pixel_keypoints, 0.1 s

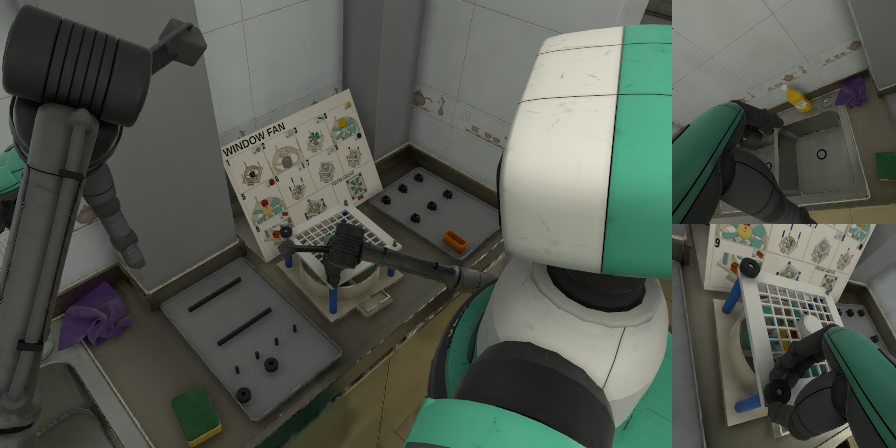R -6 107 1068, -3 73 68, -2 -68 73, 18, tips 12 29 124, 25 61 125, 5 63 125, -10 43 56, -22 42 51. L -231 9 474, 0 73 69, 87 34 -35, 96, tips 15 12 123, 21 -106 124, 4 -106 125, -13 -107 122, -28 -104 102. Base. Camera 1719, 1 -73 -69

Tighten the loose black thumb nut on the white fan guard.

R498513501497586499497562503t500499500i500501500m500501500r500500500l501499501 L201345500 B500500500
